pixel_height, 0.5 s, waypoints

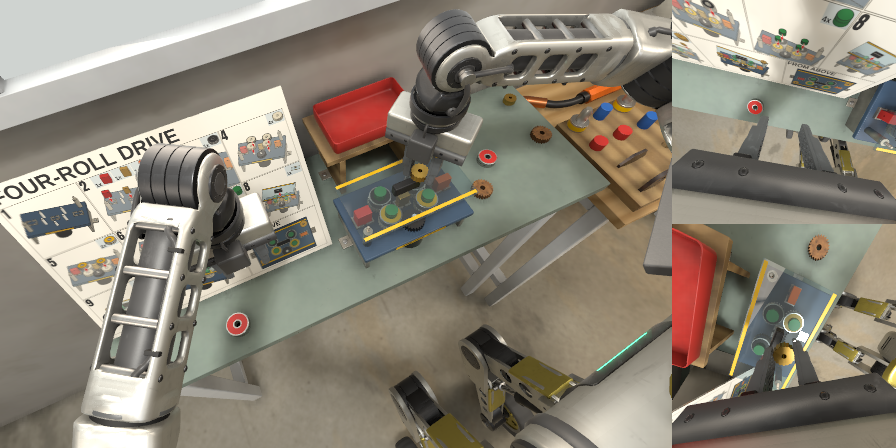R 111 456 327, 1 100 0, 87 0 -49, 26. L -150 469 186, 0 100 1, 91 0 41, 43. Camera 624, -4 89 46, 100 4 0

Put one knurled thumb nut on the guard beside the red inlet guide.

R372214151500500501474 L245261155
